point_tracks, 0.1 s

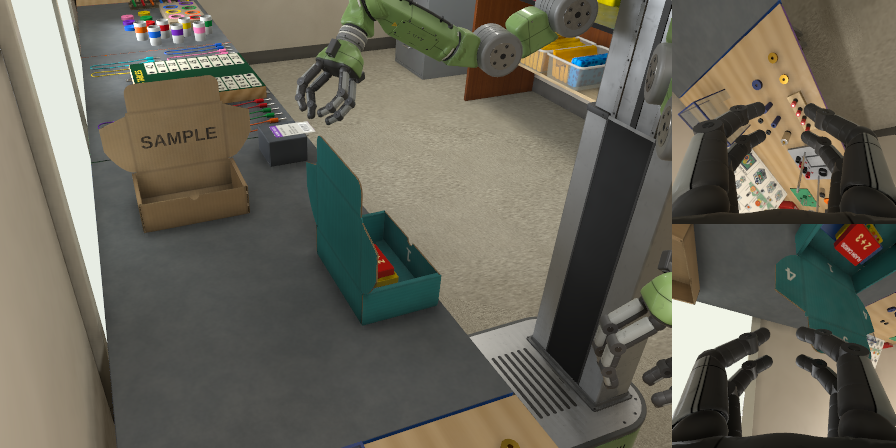R -37 -222 1198, -42 90 -8, 81 33 -49, 28, tips 18 -22 145, 18 21 145, -18 22 145, -18 -22 145. L 352 181 713, -31 82 48, 94 35 1, 43, tips 18 30 146, 18 -29 146, -18 -30 146, -18 29 146. Base. Camera 1534, 0 -84 -55
0: (341.5, 57.9, 1.208)
1: (306.7, 108.3, 1.210)
2: (325.7, 114.1, 1.187)
3: (0.018, -0.022, 0.145)
4: (0.018, 0.021, 0.145)
5: (-0.018, 0.022, 0.145)
6: (-0.018, -0.022, 0.145)
10: (693.1, 299.3, 0.655)
11: (656.9, 385.1, 0.714)
12: (607.7, 366.8, 0.713)
13: (0.018, 0.030, 0.146)
14: (0.018, -0.029, 0.146)
15: (-0.018, -0.030, 0.146)
16: (-0.018, 0.029, 0.146)
base: (0.000, 0.000, 0.000)

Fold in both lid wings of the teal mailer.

0: (327.2, 72.1, 1.236)
1: (298.4, 124.1, 1.226)
2: (325.7, 128.6, 1.208)
3: (0.018, -0.028, 0.147)
4: (0.018, 0.028, 0.147)
5: (-0.018, 0.027, 0.146)
6: (-0.018, -0.027, 0.146)
10: (661.3, 292.7, 0.682)
11: (615.8, 375.1, 0.738)
12: (573.5, 347.2, 0.747)
13: (0.018, 0.026, 0.146)
14: (0.018, -0.025, 0.146)
15: (-0.018, -0.025, 0.146)
16: (-0.018, 0.025, 0.146)
